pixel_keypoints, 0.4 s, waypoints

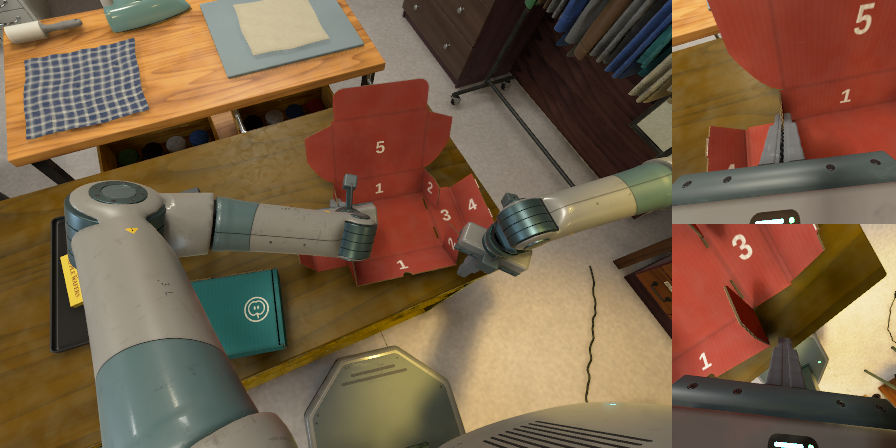R 299 108 795, -5 42 91, 89 43 -15, 0. L 0 -47 827, -12 -26 96, 99 -14 8, 2. Base. Camera 781, 5 -42 -91

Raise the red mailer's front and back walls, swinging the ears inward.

R646535502618559502629566501 L506488501502469500496470501 B500500500
